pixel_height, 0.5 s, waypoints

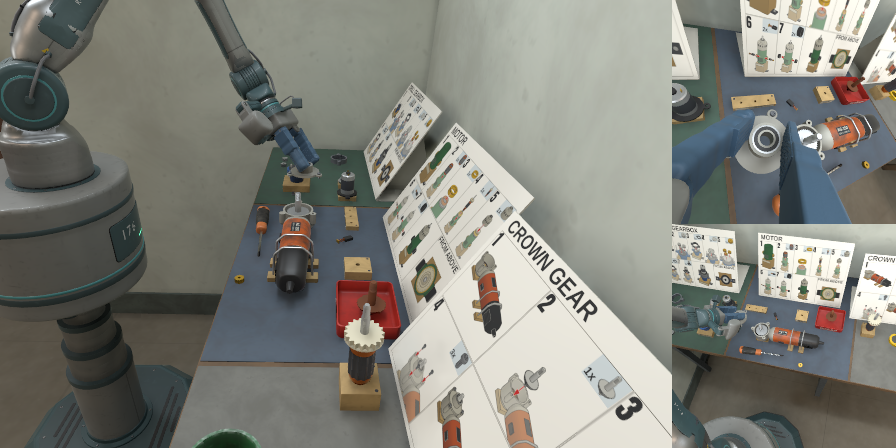R -64 364 961, 57 71 -41, -47 -13 -87, 37. Base. Camera 513, 2 48 88, 100 -4 0

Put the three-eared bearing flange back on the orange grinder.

R296178152500500500490 B500500500
